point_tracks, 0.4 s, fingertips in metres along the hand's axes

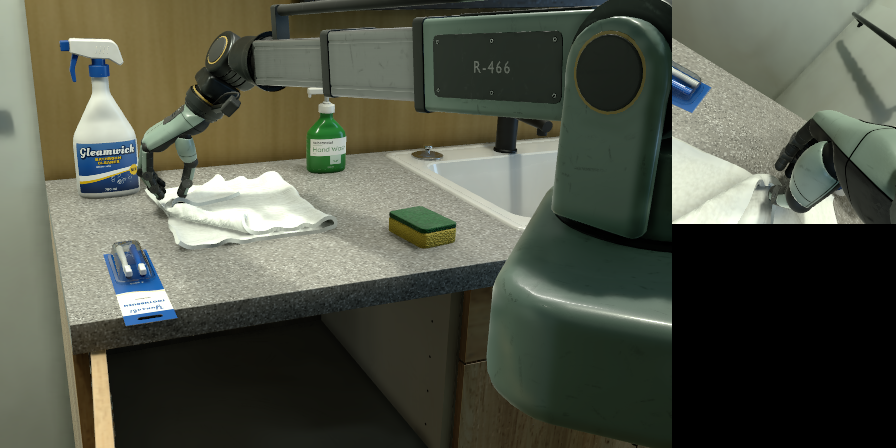R -264 -55 1239, -2 89 45, -99 3 -11, 18, tips 16 30 125, 21 63 126, 4 63 126, -12 64 121. Camera 419, 2 -94 -34
0: (164.0, 116.9, 1.186)
1: (181.8, 188.4, 1.241)
2: (157.5, 189.0, 1.237)
3 thumb: (0.016, 0.030, 0.125)
4 index: (0.021, 0.063, 0.126)
5 middle: (0.004, 0.063, 0.126)
6 ring: (-0.012, 0.064, 0.121)

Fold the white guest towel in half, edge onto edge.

0: (227.7, 101.4, 1.231)
1: (230.0, 173.5, 1.277)
2: (215.7, 170.9, 1.280)
3 thumb: (0.016, 0.037, 0.123)
4 index: (0.021, 0.059, 0.125)
5 middle: (0.004, 0.060, 0.125)
6 ring: (-0.012, 0.060, 0.121)
